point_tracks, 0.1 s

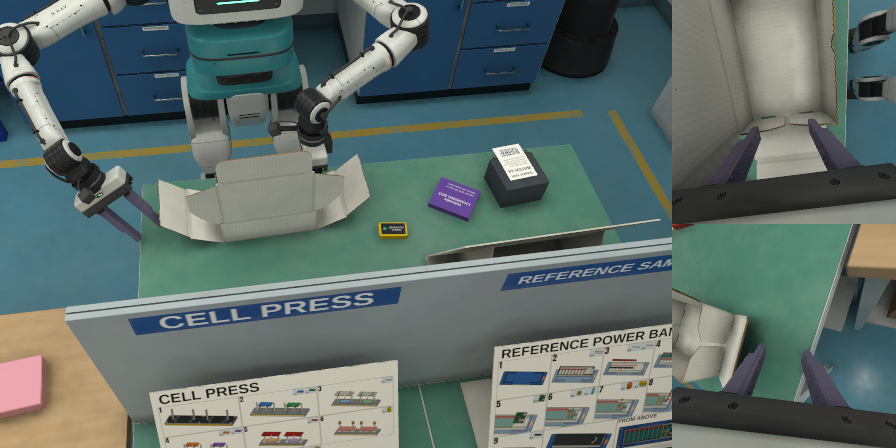R -453 10 1502, 51 59 63, -84 51 20, 58. L -60 -94 1537, -4 61 79, -21 -78 59, 78. Base. Camera 1272, 3 -59 -81
0: (109.5, 196.5, 1.427)
1: (158.9, 219.0, 1.494)
2: (133.8, 235.4, 1.510)
10: (311.0, 150.6, 1.441)
11: (307.0, 170.1, 1.565)
12: (314.5, 199.8, 1.508)
base: (0.000, 0.000, 0.000)

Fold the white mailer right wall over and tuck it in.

0: (116.4, 192.9, 1.421)
1: (165.7, 215.8, 1.488)
2: (140.6, 232.2, 1.504)
10: (311.4, 153.6, 1.452)
11: (307.5, 171.9, 1.577)
12: (315.0, 202.0, 1.520)
